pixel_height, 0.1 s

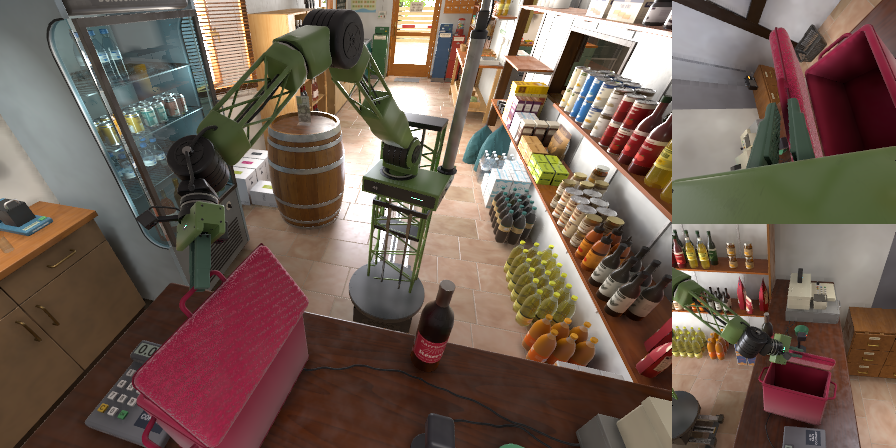R -226 390 328, 15 52 -84, -65 69 31, 13. Base. Camera 796, -1 61 79, 100 1 0

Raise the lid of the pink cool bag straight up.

R216294423502499503500
